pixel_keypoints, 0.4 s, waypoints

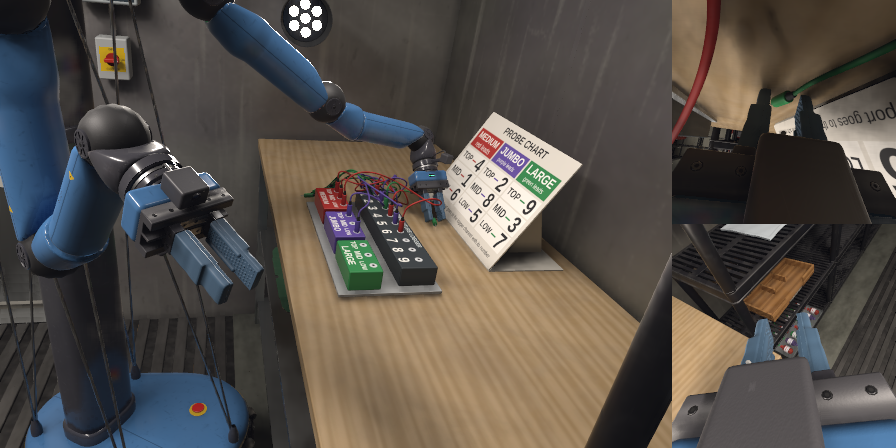R -97 52 488, 67 66 -35, -65 28 -71, 27. L 264 -20 1364, 14 96 -23, 94 -6 32, 27. Base. Camera 581, 10 -89 -44

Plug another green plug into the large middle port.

R330461500 L589425500600488497593488503 B500500500
